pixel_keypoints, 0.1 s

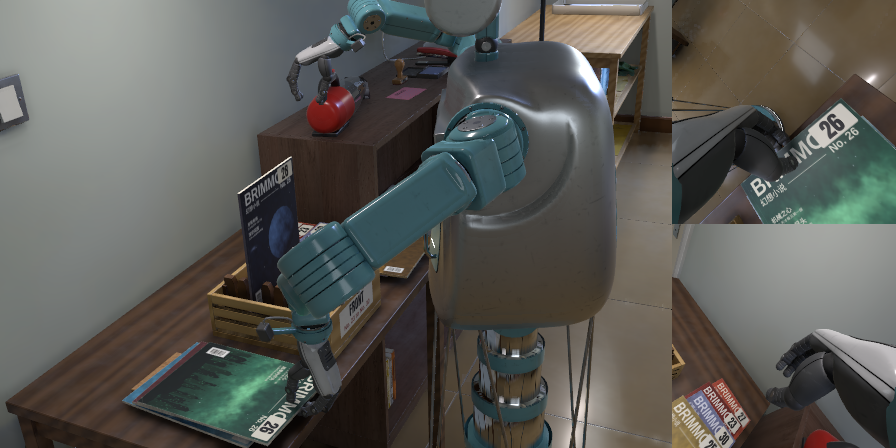R -60 -287 1739, -10 89 44, -98 -17 11, 30, tips 15 24 125, 21 69 126, 4 69 126. L -65 300 1310, -47 64 61, -74 -66 13, 9, tips 15 -36 123, 22 -60 125, 4 -58 125. Base. Camera 842, -6 -91 -41

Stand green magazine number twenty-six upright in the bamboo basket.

R477228500484310500460305500t500500500i500500500m500500500 L494694493457746493466758494t502487496i499510497m500505497 B500500500
